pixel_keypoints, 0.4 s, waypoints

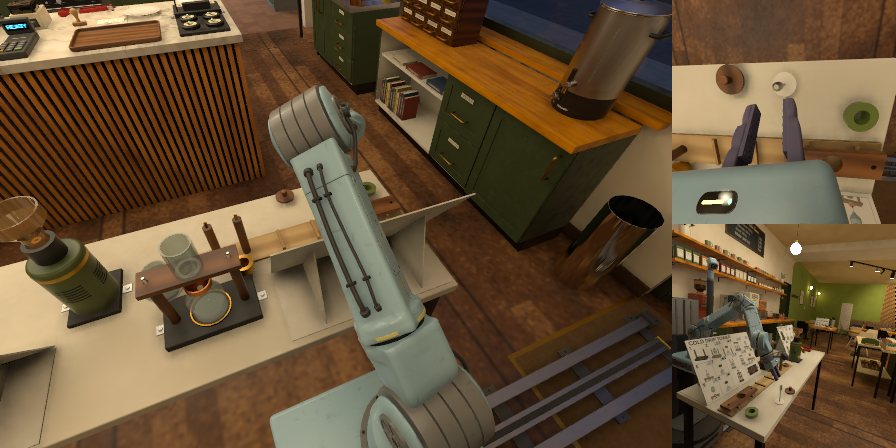R -35 -178 941, -28 26 92, 85 -39 36, 27. Base. Camera 696, 0 -67 -74

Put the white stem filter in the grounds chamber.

R492390548475422543489414542
